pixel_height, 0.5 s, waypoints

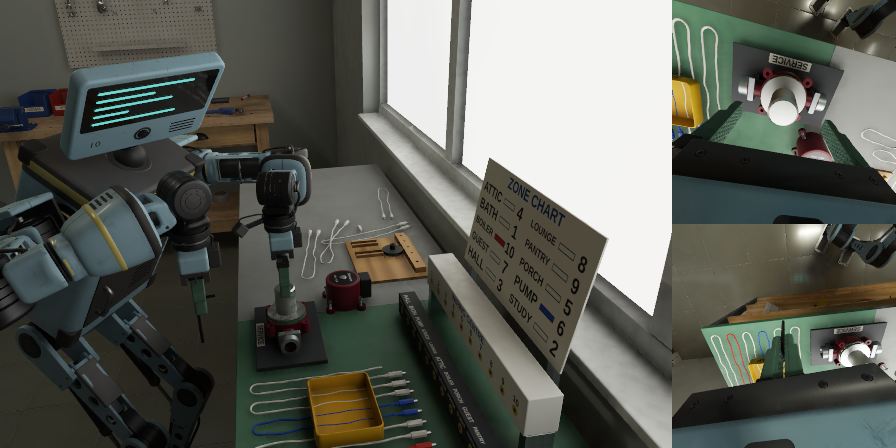R -258 513 833, -1 100 0, -26 0 96, 4. L -136 586 1054, 0 100 -1, -15 1 99, 110. Base. Camera 737, -1 40 92, 100 4 0

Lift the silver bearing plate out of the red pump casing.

R200304225500500500496 L285308074500500500500 B500500500
